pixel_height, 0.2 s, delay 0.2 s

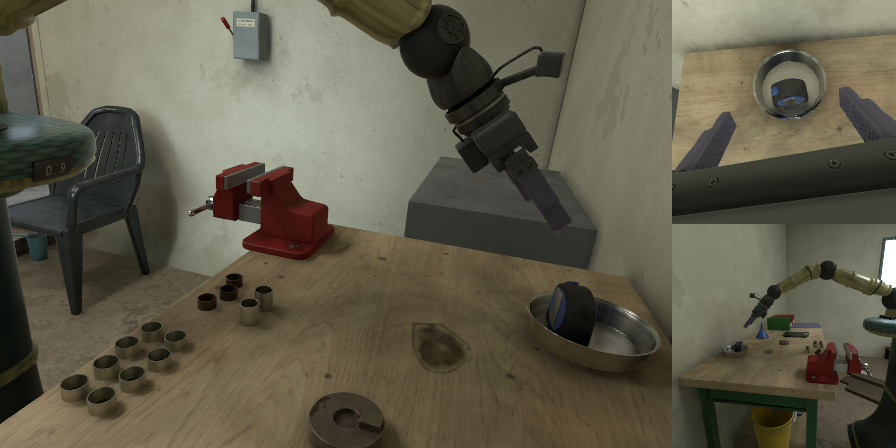R 253 135 514, 66 75 -10, -15 0 -99, 110. Camera 320, 2 33 94, 100 -7 0

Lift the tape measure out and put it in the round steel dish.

done
